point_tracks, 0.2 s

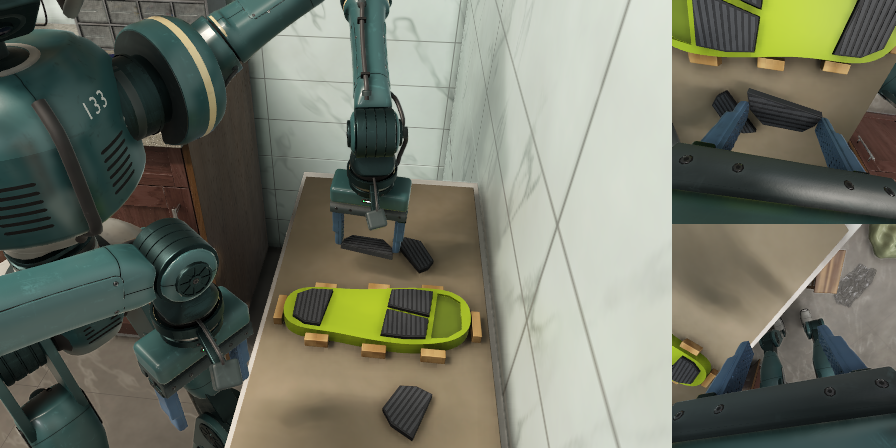R -144 192 646, 1 76 64, -68 47 -55, 77. L 50 24 890, 0 68 73, -98 -14 14, 79. Base. Camera 683, -1 -77 -64
0: (190.8, 322.7, 0.569)
1: (242.0, 365.1, 0.673)
2: (173.0, 419.8, 0.619)
10: (370.3, 182.0, 0.802)
11: (335.9, 233.6, 0.897)
12: (398.5, 243.0, 0.883)
base: (0.000, 0.000, 0.000)

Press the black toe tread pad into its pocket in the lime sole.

0: (190.8, 322.8, 0.569)
1: (242.0, 365.1, 0.673)
2: (173.0, 419.8, 0.619)
10: (383.6, 190.6, 0.786)
11: (358.0, 239.2, 0.889)
12: (412.1, 259.6, 0.851)
